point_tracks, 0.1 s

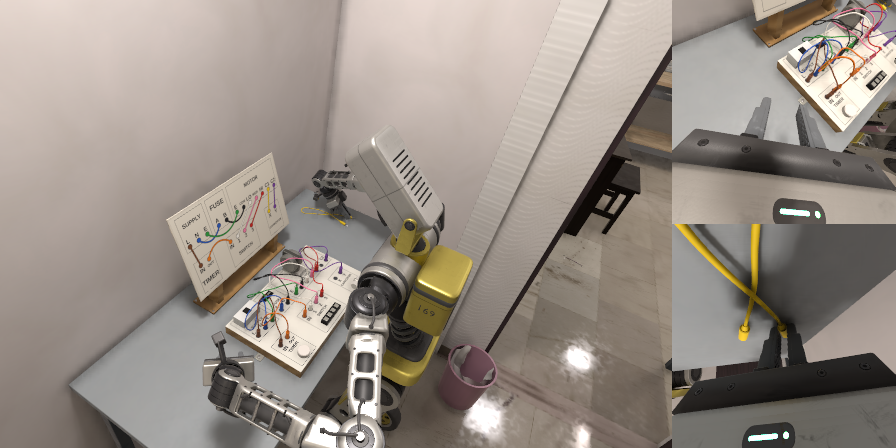R 50 -38 1797, 54 71 46, 15 -62 77, 10. L -263 334 1033, -21 2 98, 98 -2 21, 36. Base. Camera 1960, 12 -76 -63
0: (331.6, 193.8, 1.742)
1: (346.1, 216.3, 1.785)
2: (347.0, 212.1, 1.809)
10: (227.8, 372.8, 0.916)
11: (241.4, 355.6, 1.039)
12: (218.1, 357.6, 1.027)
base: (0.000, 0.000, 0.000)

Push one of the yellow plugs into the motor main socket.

0: (332.1, 190.9, 1.732)
1: (346.8, 212.9, 1.780)
2: (347.4, 210.1, 1.795)
